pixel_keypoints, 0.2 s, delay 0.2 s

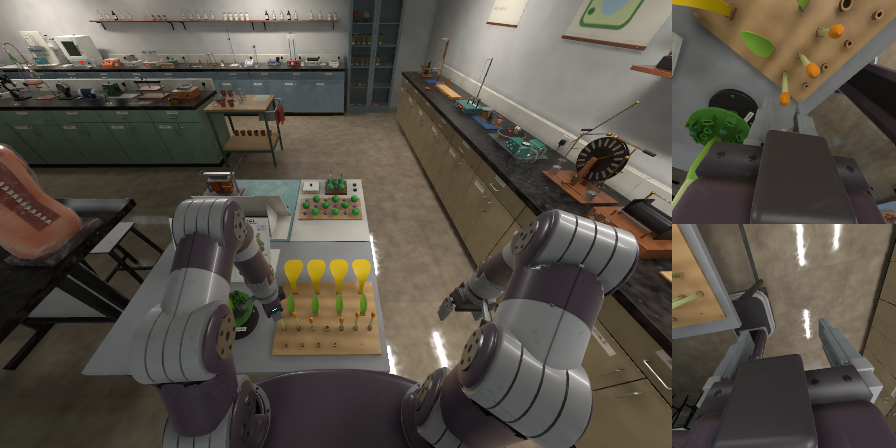R 374 276 681, 0 71 70, 100 0 0, 94. L -205 298 759, 0 71 70, 51 60 -62, 33. Base. Camera 903, 0 -71 -70

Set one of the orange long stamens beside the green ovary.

R638605500602633500639633500 L432610523
